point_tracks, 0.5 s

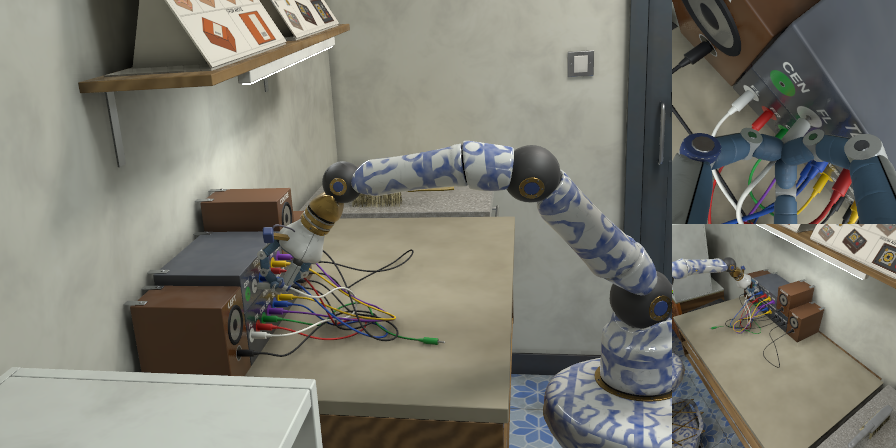R -120 118 1480, -53 77 37, -10 -49 87, 0, tips 0 -9 133, 5 3 130, -8 6 134. Base. Camera 687, -8 -95 -30
0: (304.3, 237.1, 1.436)
1: (272.1, 288.0, 1.471)
2: (271.7, 282.0, 1.489)
3: (0.000, -0.009, 0.133)
4: (0.005, 0.003, 0.130)
5: (-0.008, 0.006, 0.134)
base: (0.000, 0.000, 0.000)

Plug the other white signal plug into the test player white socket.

0: (299.0, 238.6, 1.440)
1: (267.1, 293.0, 1.464)
2: (266.5, 279.8, 1.503)
3: (0.000, 0.015, 0.110)
4: (-0.020, -0.012, 0.101)
5: (0.021, -0.012, 0.097)
